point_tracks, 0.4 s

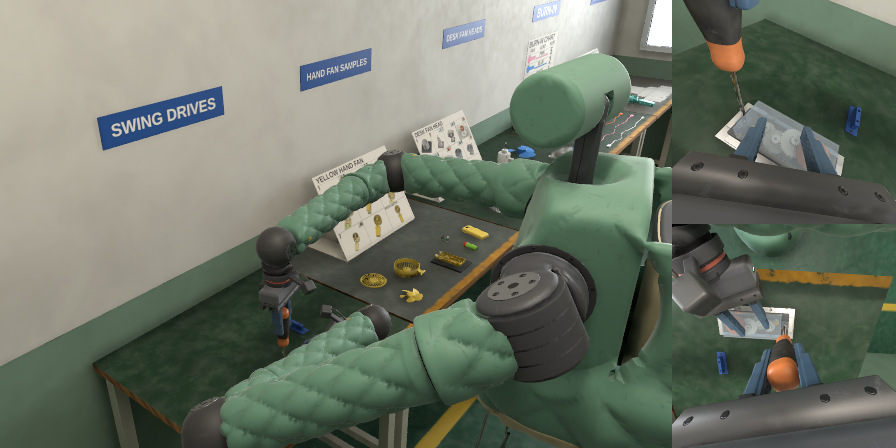R -124 235 1415, 3 89 45, -38 43 -82, 29. L -76 315 1515, -78 40 49, 31 -42 85, 48. Base. Camera 1022, 0 -90 -45
0: (278.1, 280.1, 1.361)
1: (286.4, 318.1, 1.435)
2: (276.9, 330.0, 1.395)
10: (342.1, 334.4, 1.457)
11: (309.2, 341.4, 1.544)
12: (299.4, 357.9, 1.486)
base: (0.000, 0.000, 0.000)

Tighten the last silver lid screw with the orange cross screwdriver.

0: (278.2, 283.0, 1.368)
1: (285.4, 326.3, 1.422)
2: (276.8, 327.8, 1.417)
10: (341.8, 334.8, 1.457)
11: (309.0, 341.8, 1.545)
12: (299.2, 358.3, 1.486)
